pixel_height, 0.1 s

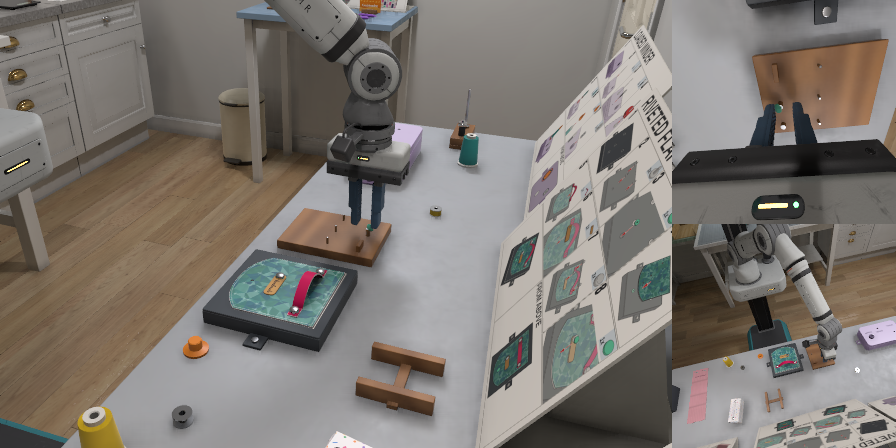R 53 426 775, 1 100 1, -93 0 36, 20. Camera 472, 1 49 87, 100 -2 0

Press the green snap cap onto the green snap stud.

R363216046
